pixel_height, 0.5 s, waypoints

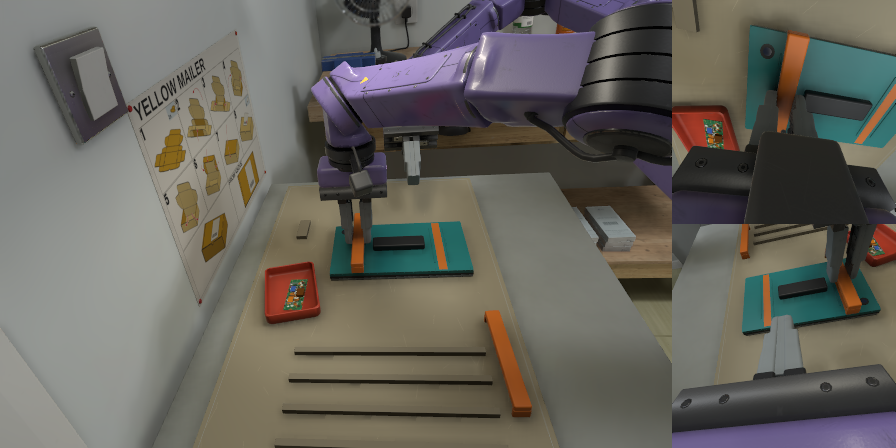R 96 359 678, -7 45 -89, -100 0 8, 0. L -5 392 569, 0 100 0, 100 0 -7, 17. Base. Camera 449, -6 55 83, 99 10 0

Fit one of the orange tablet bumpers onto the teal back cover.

R412174090 L357235051504500500483
